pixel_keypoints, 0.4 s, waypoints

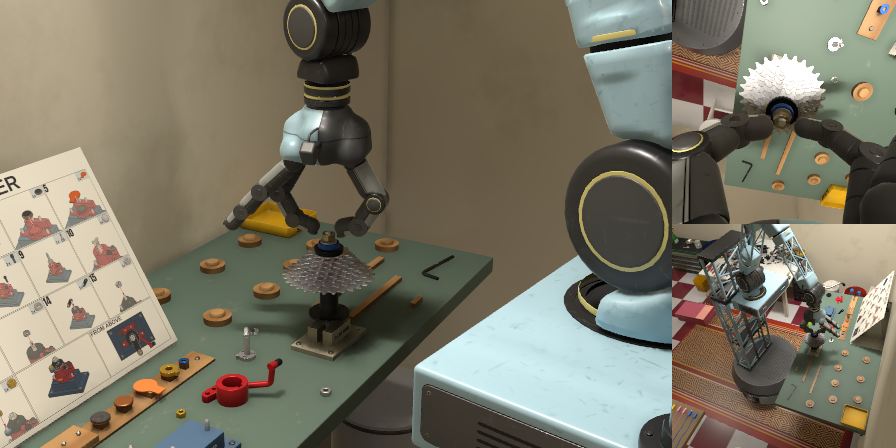R -12 10 1220, 0 93 37, -96 -11 26, 21, tips 0 -23 158, 30 124 157, 0 21 161, -30 125 157. Camera 618, 0 -93 -36

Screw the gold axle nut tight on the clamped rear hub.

R490383499506507509474513488t500501500i500500500m500500500r500499500
